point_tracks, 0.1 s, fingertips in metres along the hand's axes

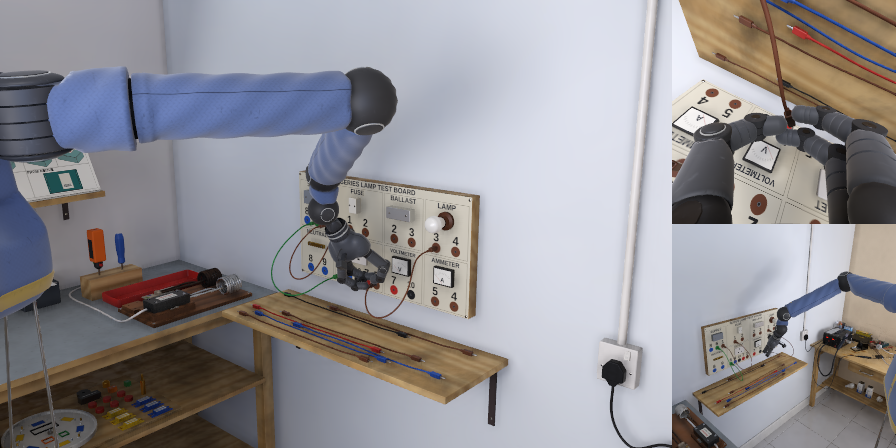R 99 155 1834, 49 72 49, -82 20 53, 0, tips 0 -8 159, 15 18 160, -15 1 158. Base. Camera 1577, -1 -97 -24
0: (350.6, 249.7, 1.775)
1: (375.9, 281.2, 1.829)
2: (369.4, 282.4, 1.839)
3 thumb: (0.000, -0.008, 0.159)
4 index: (0.015, 0.018, 0.160)
5 middle: (-0.015, 0.001, 0.158)
base: (0.000, 0.000, 0.000)

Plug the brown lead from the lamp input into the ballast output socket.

0: (354.5, 243.6, 1.780)
1: (384.6, 274.1, 1.820)
2: (378.9, 275.7, 1.833)
3 thumb: (0.000, 0.009, 0.146)
4 index: (0.015, 0.001, 0.152)
5 middle: (-0.015, -0.010, 0.151)
